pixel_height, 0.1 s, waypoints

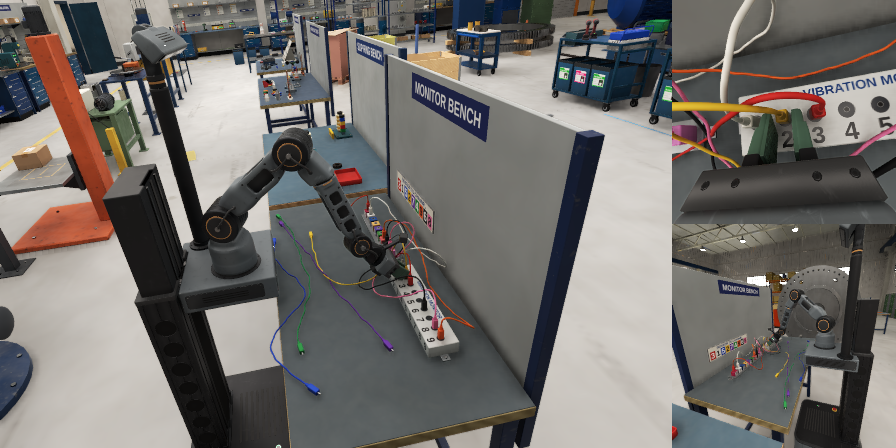R 143 789 1067, 71 70 13, 17 0 -98, 21. Base. Camera 853, -4 49 87, 100 8 0

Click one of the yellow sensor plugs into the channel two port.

R400270064500500500503 B499500500
